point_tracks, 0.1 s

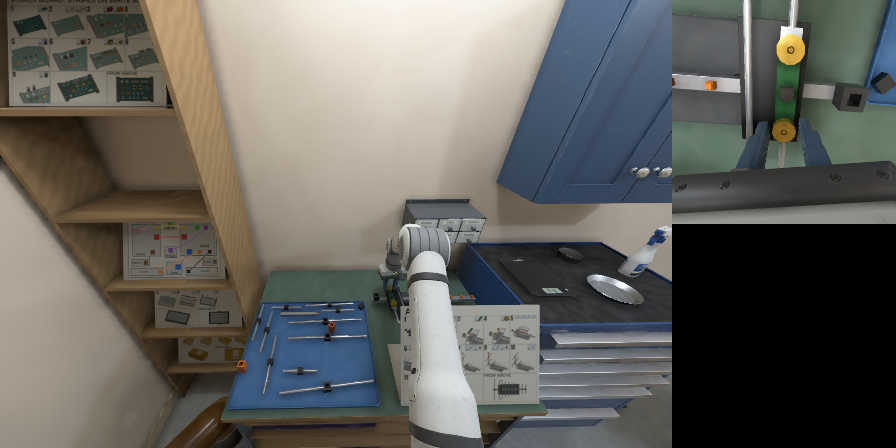R 237 278 987, 0 86 51, -98 9 -15, 33. Base. Camera 1619, 0 -86 -51
0: (392.4, 265.4, 0.926)
1: (394.4, 285.4, 0.991)
2: (383.1, 287.0, 0.983)
base: (0.000, 0.000, 0.000)

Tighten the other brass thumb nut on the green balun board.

0: (392.4, 265.2, 0.926)
1: (392.5, 283.2, 1.001)
2: (384.8, 288.9, 0.973)
